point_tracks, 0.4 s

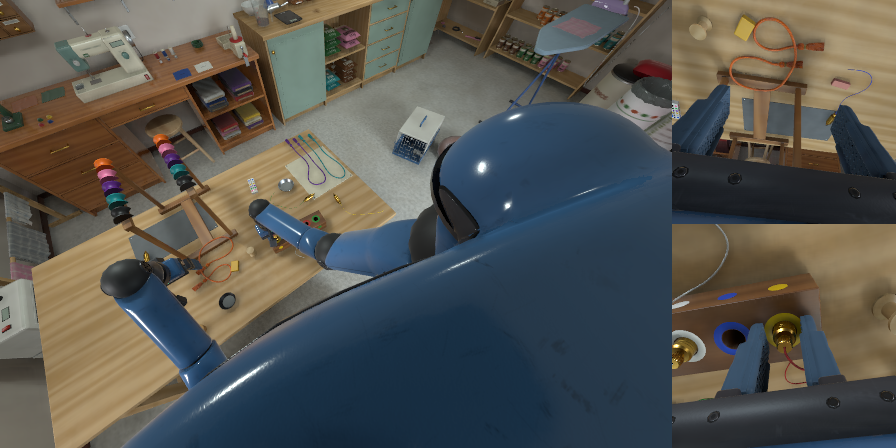R -255 58 951, 0 47 88, -85 47 -25, 31. L -459 151 660, -20 19 96, -81 51 -28, 94. Camera 937, 0 -47 -88
0: (267.5, 223.4, 0.845)
1: (280.5, 233.7, 0.957)
2: (269.5, 239.5, 0.944)
10: (156.1, 275.4, 0.545)
11: (159.2, 285.6, 0.644)
12: (198.1, 263.2, 0.676)

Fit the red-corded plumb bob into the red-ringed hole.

0: (267.8, 223.4, 0.845)
1: (277.4, 235.5, 0.954)
2: (273.0, 237.8, 0.948)
10: (156.1, 275.4, 0.545)
11: (159.2, 285.6, 0.644)
12: (198.1, 263.3, 0.676)
